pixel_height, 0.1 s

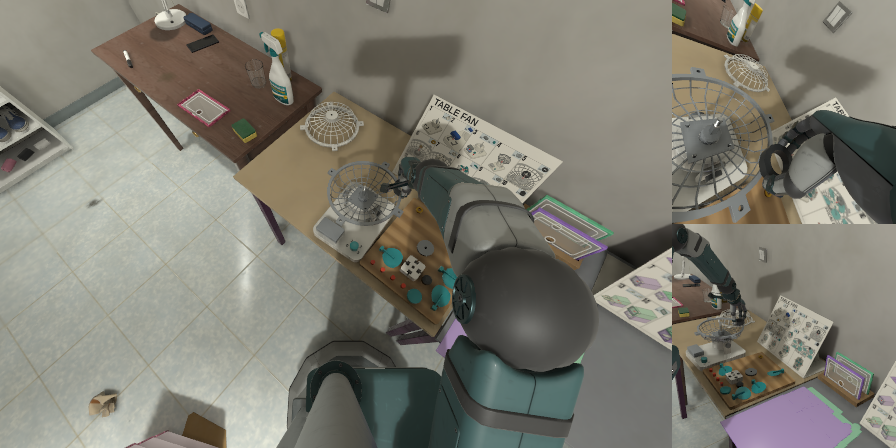R 192 663 430, 2 100 0, 11 -1 99, 44, tips 15 17 124, 22 77 125, 4 76 125. Base. Head 90 65. Camera 884, 0 91 42, 100 0 0

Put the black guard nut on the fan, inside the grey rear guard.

R383180228500491500485t502520496i500487497m500493498 B500500500
